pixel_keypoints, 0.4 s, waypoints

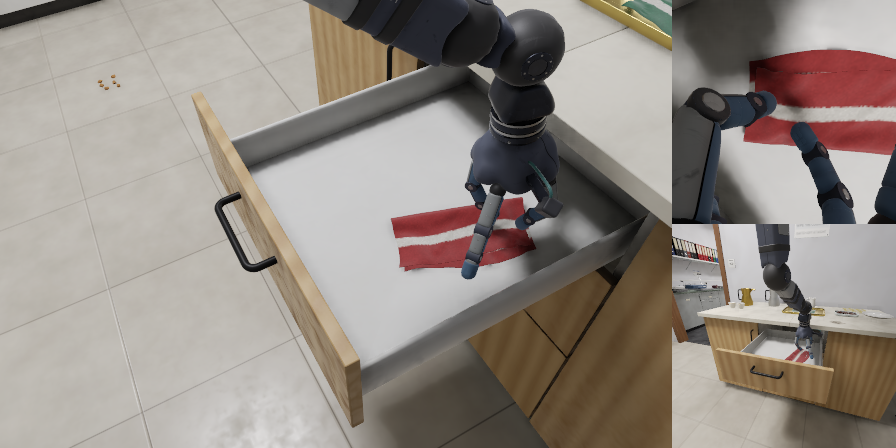R 230 -12 694, 18 64 75, -80 -35 49, 23, tips 0 -19 146, 115 0 129, 0 19 147, -112 0 132. Base. Camera 1204, -6 -64 -77

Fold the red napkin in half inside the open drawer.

R640372466662488462615465479t500488500i499500500m500512500r497500497
